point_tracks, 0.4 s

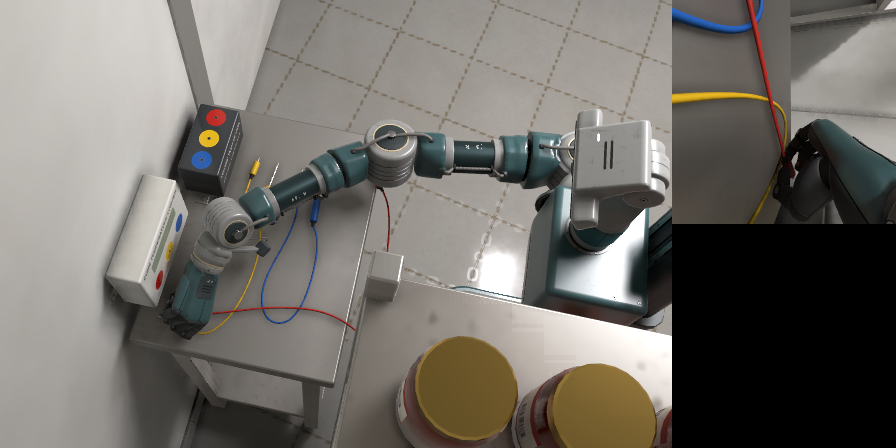R -299 170 1241, -73 39 56, 17 90 -40, 0, tips 17 37 104, 19 57 106, 7 44 68, -10 40 60, -21 41 54. Base. Camera 1211, 3 -41 -91
0: (212.3, 295.0, 1.173)
1: (170.4, 311.4, 1.245)
2: (171.2, 321.9, 1.237)
3: (0.017, 0.037, 0.104)
4: (0.019, 0.057, 0.106)
5: (0.007, 0.044, 0.068)
6: (-0.010, 0.040, 0.060)
7: (-0.021, 0.041, 0.054)
base: (0.000, 0.000, 0.000)

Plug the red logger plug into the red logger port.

0: (212.4, 294.2, 1.171)
1: (170.5, 310.6, 1.242)
2: (171.2, 321.1, 1.234)
3: (0.020, 0.054, 0.094)
4: (0.022, 0.040, 0.095)
5: (0.007, 0.044, 0.063)
6: (-0.009, 0.041, 0.057)
7: (-0.021, 0.042, 0.051)
